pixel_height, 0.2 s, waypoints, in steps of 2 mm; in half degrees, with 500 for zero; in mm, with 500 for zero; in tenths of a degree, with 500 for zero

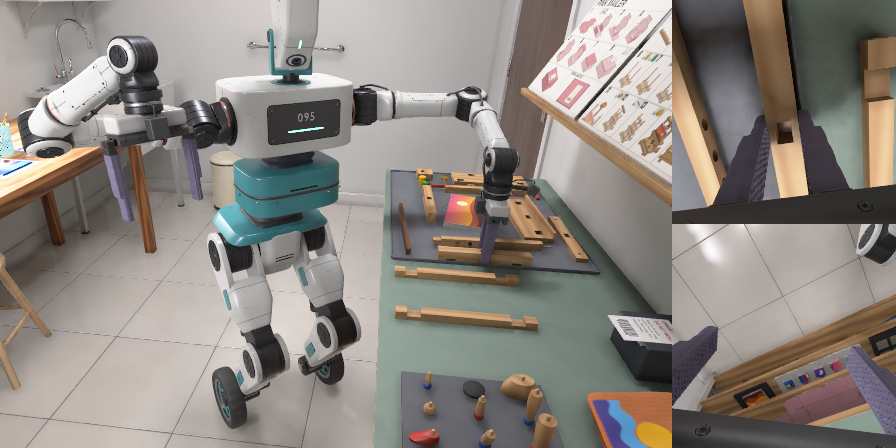R -309 356 799, 10 99 -10, 67 0 74, 128. L 408 602 1076, 0 100 0, -10 0 -99, 28. Base. Camera 1379, 1 44 90, 100 -3 0

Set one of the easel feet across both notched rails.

L484252391500500500473 B500500500
